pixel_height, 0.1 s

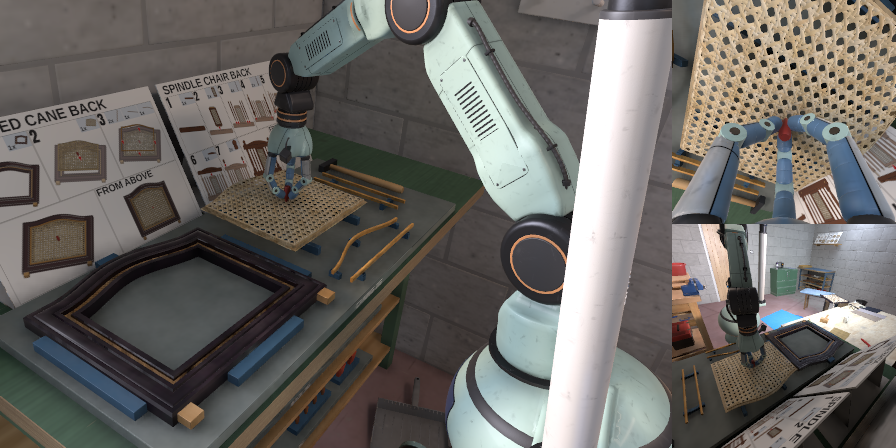R -55 490 1015, 1 100 0, -85 1 53, 9, tips 0 -11 146, 12 7 146, -10 7 146. Base. Camera 586, 5 48 87, 100 -10 0

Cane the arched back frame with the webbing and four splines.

R278196098500500500491t500511494i488492492m514491491
